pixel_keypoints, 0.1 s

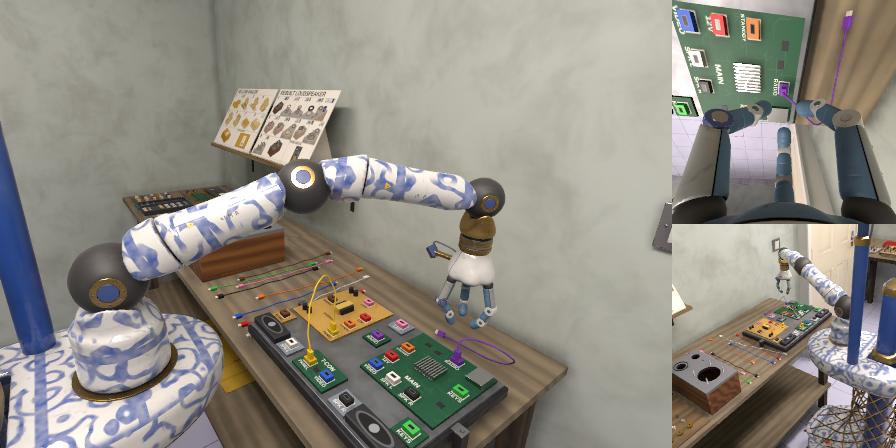R 259 189 775, -3 94 35, 98 -5 21, 34, tips 0 -25 147, 22 12 147, -21 12 147. Base. Camera 588, 2 -94 -33

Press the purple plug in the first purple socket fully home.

R632577514613656512634653510t500500500i500500501m500499500
